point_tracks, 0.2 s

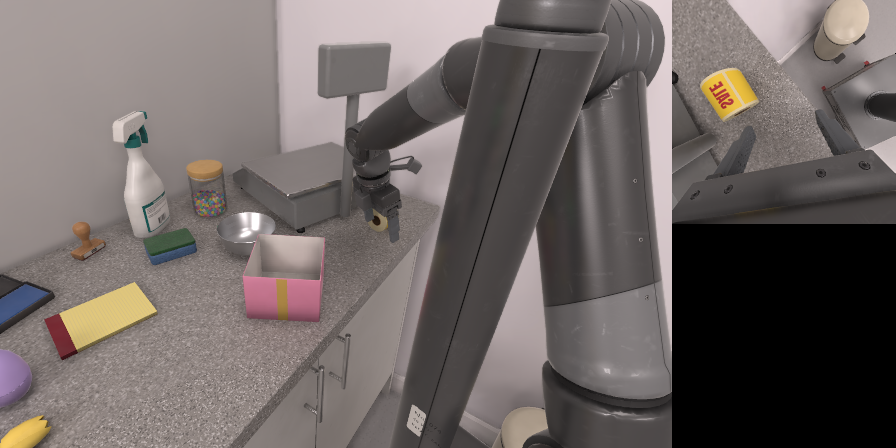R 104 4 854, 19 75 64, 51 48 -71, 86. Camera 1414, 5 -85 -52
0: (373.8, 182.1, 0.777)
1: (367.1, 214.1, 0.892)
2: (394.6, 236.5, 0.816)

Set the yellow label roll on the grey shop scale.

0: (375.0, 171.9, 0.764)
1: (367.0, 205.7, 0.879)
2: (396.4, 227.2, 0.805)
